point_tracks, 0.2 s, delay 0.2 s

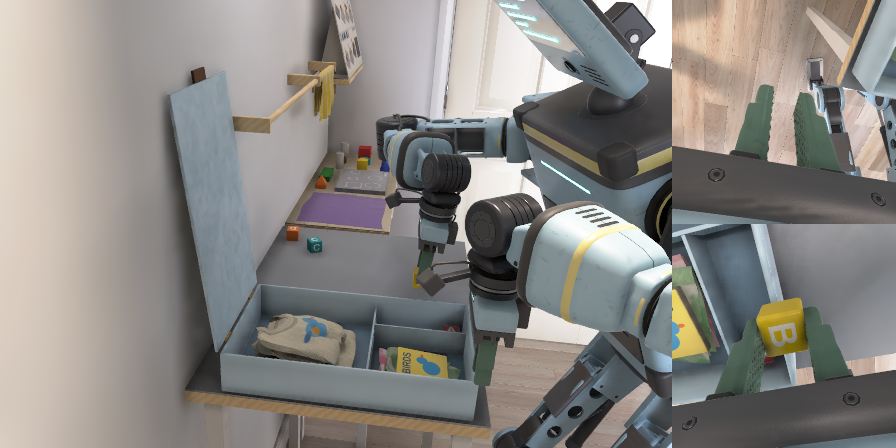R 168 96 1148, -15 91 39, 13 -37 92, 31. L 194 193 783, -4 92 38, 15 -37 92, 18. Base. Camera 648, 4 -92 -38
0: (434.3, 216.2, 1.101)
1: (421.2, 278.5, 1.124)
2: (421.0, 266.7, 1.171)
10: (493.4, 288.8, 0.737)
11: (479.9, 360.3, 0.800)
12: (482.1, 377.4, 0.765)
base: (0.000, 0.000, 0.000)

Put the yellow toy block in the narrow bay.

0: (446.2, 239.1, 1.067)
1: (432.3, 301.7, 1.094)
2: (432.0, 291.1, 1.133)
10: (493.6, 288.6, 0.737)
11: (480.0, 360.1, 0.800)
12: (482.2, 377.2, 0.765)
